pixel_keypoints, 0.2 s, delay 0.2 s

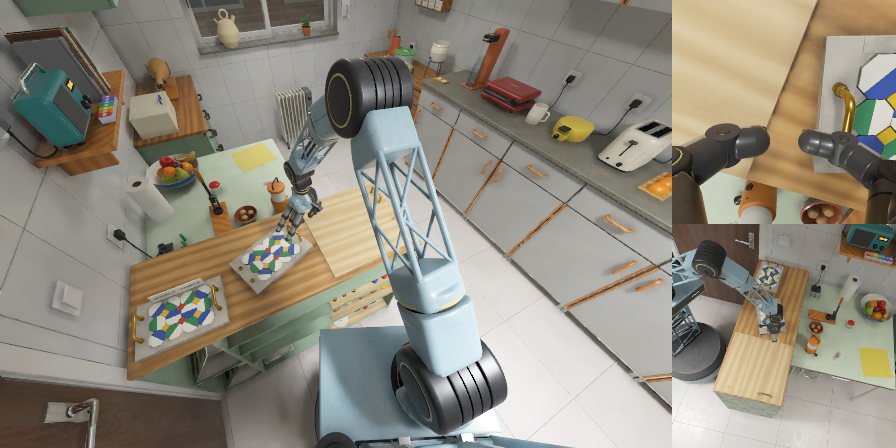R -129 -21 1048, -1 61 79, -71 56 -44, 23, tips 0 -24 158, 30 121 160, 0 22 160, -30 125 157. Base. Camera 907, 0 -62 -79

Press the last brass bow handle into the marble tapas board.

R491447540496471537487480535t500500500i500503497m500500500r500500500 B500500500
